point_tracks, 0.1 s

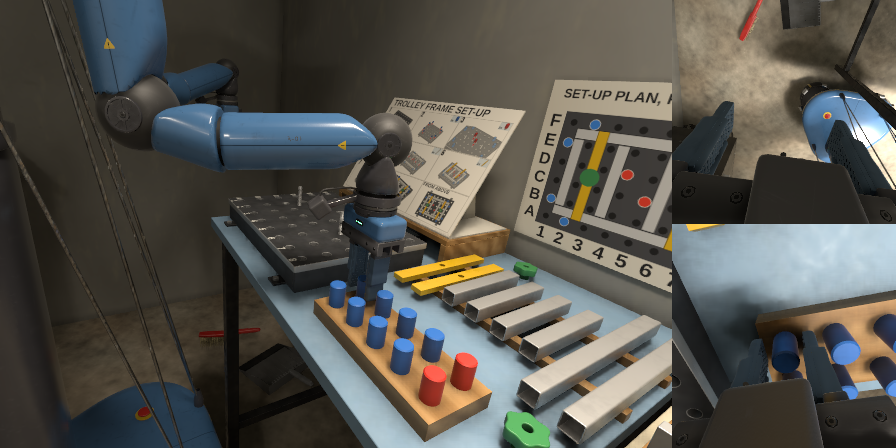R 45 96 576, -9 94 34, 51 34 -79, 36. L -366 -274 1231, -9 94 34, 55 33 -77, 94. Base. Camera 331, 9 -94 -34
0: (373.6, 211.8, 0.536)
1: (354.0, 275.7, 0.599)
2: (374.5, 292.5, 0.554)
10: (225.8, 104.5, 1.190)
11: (231.9, 144.6, 1.188)
12: (221.0, 139.1, 1.275)
base: (0.000, 0.000, 0.000)

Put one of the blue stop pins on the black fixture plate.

0: (372.6, 217.3, 0.537)
1: (353.2, 280.4, 0.601)
2: (373.6, 297.5, 0.556)
10: (225.8, 104.5, 1.190)
11: (231.9, 144.7, 1.188)
12: (221.0, 139.1, 1.275)
